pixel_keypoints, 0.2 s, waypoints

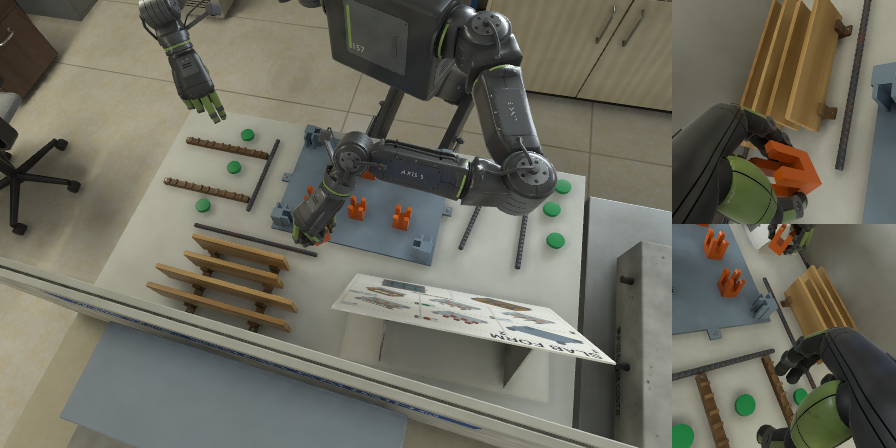R -286 -277 976, 10 44 89, 40 80 -44, 49, tips 15 15 124, 23 79 125, 7 78 125, -10 40 66, -21 39 59. L -36 20 885, 16 57 81, 90 -43 12, 31, tips 15 -23 124, 23 -69 125, 6 -69 125, -10 -43 56, -22 -42 51. Base. Camera 916, -9 -44 -89

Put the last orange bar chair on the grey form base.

R359266500375311498382337501t500500500i500501500m500500500r500500499l500500500 L473426532491475527476483531t501484496i499508498m500509497r500500500l500500500
